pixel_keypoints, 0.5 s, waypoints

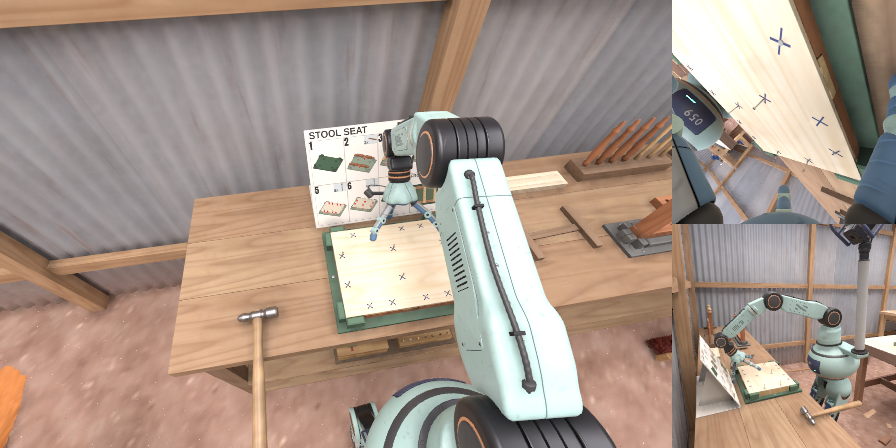R 188 23 849, 9 94 32, 79 -27 56, 142, tips 0 -109 127, 95 55 129, -95 55 129. Base. Head -10 54. Camera 1551, 0 -58 -81

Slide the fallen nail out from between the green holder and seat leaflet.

R562452499544524500581500500i501500499m500500500 B500500500 E497498
